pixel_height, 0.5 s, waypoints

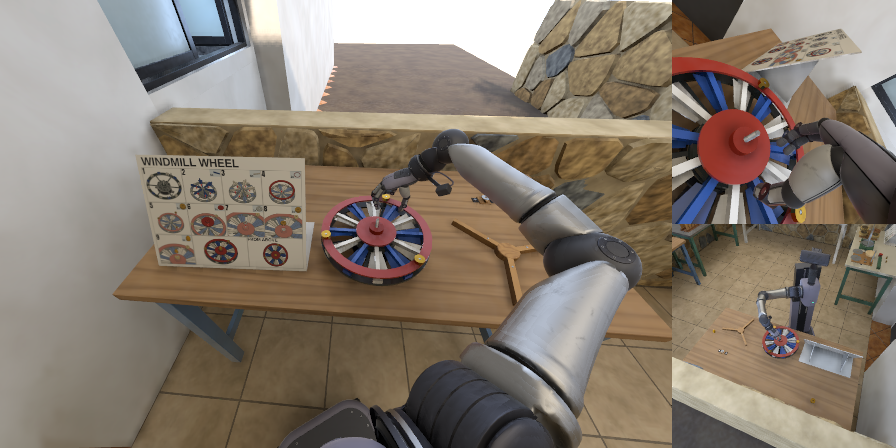R 144 402 459, 0 100 1, -97 0 23, 48, tips 13 9 104, 20 70 105, 5 69 105, -8 34 55. Base. Head -26 46. Camera 541, 0 72 70, 100 0 0

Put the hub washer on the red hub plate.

R390205136500498500501t500499500i500500500m500500500r500500500 B500500500 E500500
